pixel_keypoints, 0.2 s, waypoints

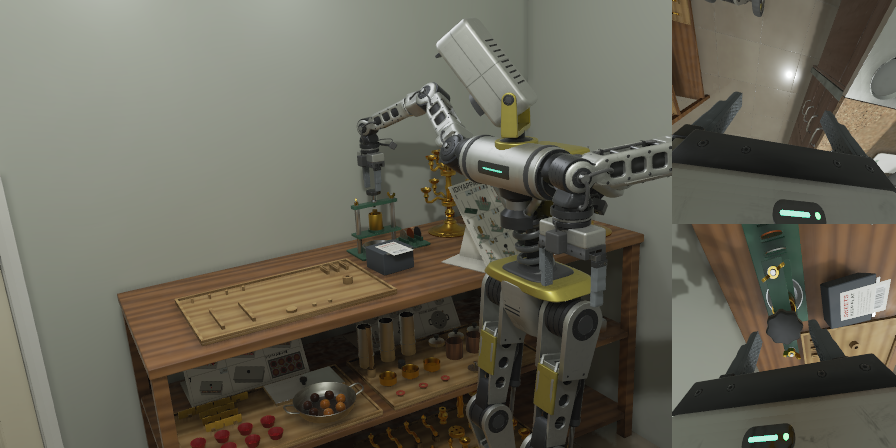R 128 -133 2312, 9 96 28, 44 22 -87, 66. L 418 115 1176, 9 96 28, 42 22 -88, 110. Base. Camera 774, -9 -96 -28

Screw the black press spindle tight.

R539377474535426474547432473 L733498500 B501500500
